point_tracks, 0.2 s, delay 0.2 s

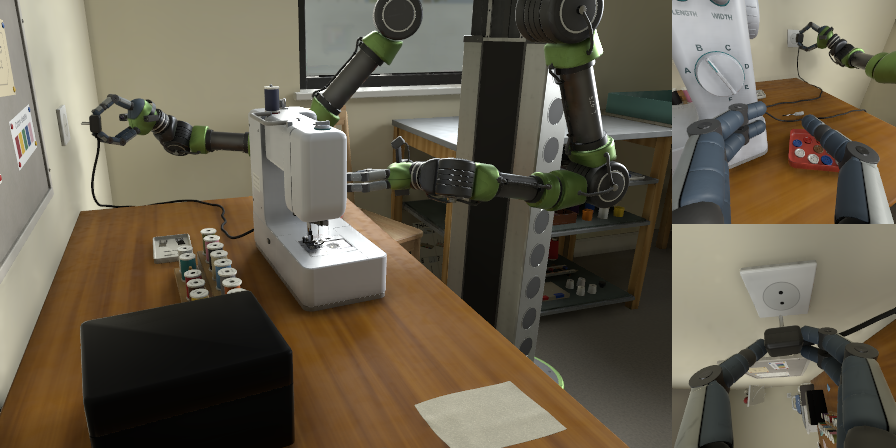R -558 -238 1306, -59 27 -76, 0 94 33, 33, tips 0 -25 144, 12 25 146, -12 25 146. L 24 -97 1200, -99 5 12, 11 -25 96, 39, tips 0 29 145, 12 -28 146, -12 -28 146. Base. Camera 433, 0 -94 -34
0: (142.2, 115.8, 1.397)
1: (97.2, 110.6, 1.297)
2: (100.4, 133.3, 1.315)
3: (0.000, -0.025, 0.144)
4: (0.012, 0.025, 0.146)
5: (-0.012, 0.025, 0.146)
10: (401.9, 174.8, 1.185)
11: (347.4, 175.8, 1.228)
12: (345.0, 180.5, 1.171)
13: (0.000, 0.029, 0.145)
14: (0.012, -0.028, 0.146)
15: (-0.012, -0.028, 0.146)
base: (0.000, 0.000, 0.000)

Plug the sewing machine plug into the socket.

0: (132.2, 111.8, 1.390)
1: (87.0, 113.4, 1.293)
2: (90.6, 129.6, 1.308)
3: (0.000, 0.005, 0.131)
4: (0.012, -0.001, 0.136)
5: (-0.012, -0.001, 0.135)
10: (401.9, 174.8, 1.185)
11: (347.4, 175.8, 1.228)
12: (345.1, 180.6, 1.171)
13: (0.000, 0.028, 0.145)
14: (0.012, -0.027, 0.146)
15: (-0.012, -0.027, 0.146)
